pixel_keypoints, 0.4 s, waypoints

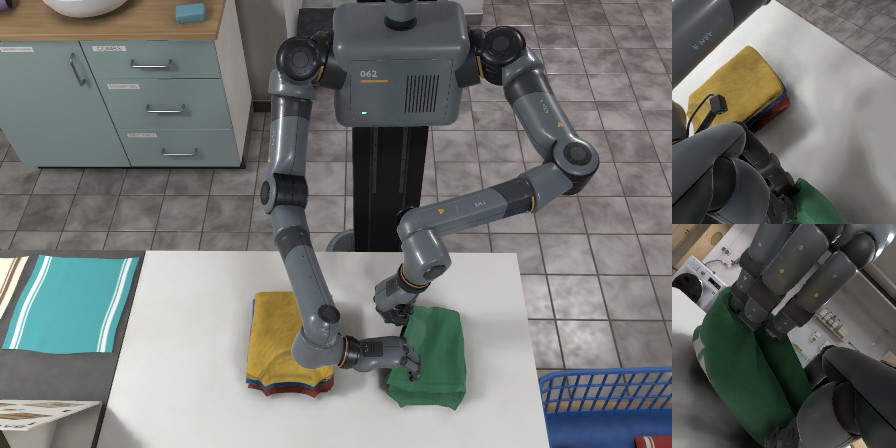R 148 293 1332, 55 55 63, 84 -35 -42, 5, tips 16 32 125, 24 55 125, 6 53 126, -13 55 121. L 143 176 1340, 39 56 73, 92 -22 -32, 0, tips 14 -39 123, 24 -51 125, 6 -53 125, -13 -48 121. Base. Camera 1284, -3 -60 -80

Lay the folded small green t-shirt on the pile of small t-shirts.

R540672500566712499574708501t504530488i498482493m500487494r501493500 L548582500t508463480i498522488m500513493r500500501 B500500500
